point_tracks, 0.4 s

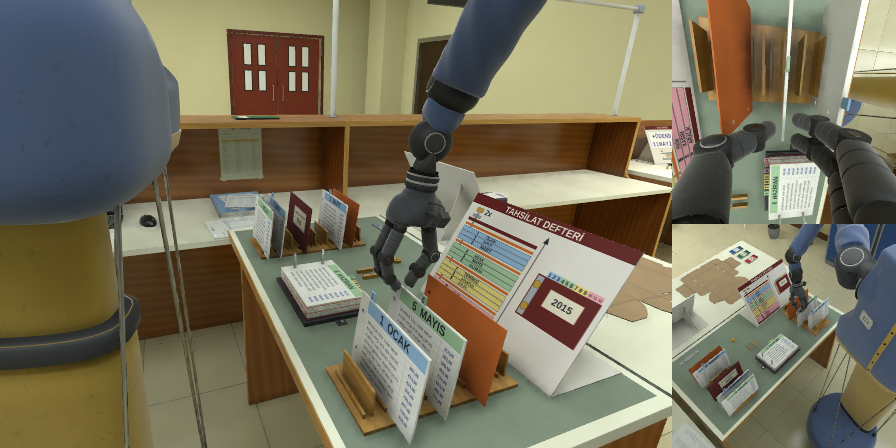R 128 103 811, -15 95 28, -91 -3 -41, 19, tips 0 -22 176, 15 20 178, -15 20 178. Base. Camera 1333, 3 -94 -33
0: (413.0, 217.3, 0.778)
1: (409.0, 275.7, 0.819)
2: (392.0, 276.2, 0.803)
3: (0.000, -0.022, 0.176)
4: (0.015, 0.020, 0.178)
5: (-0.015, 0.020, 0.178)
base: (0.000, 0.000, 0.000)

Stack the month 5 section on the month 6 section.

0: (412.1, 217.8, 0.778)
1: (408.2, 276.2, 0.819)
2: (391.1, 276.7, 0.803)
3: (0.000, -0.022, 0.177)
4: (0.015, 0.019, 0.178)
5: (-0.015, 0.021, 0.178)
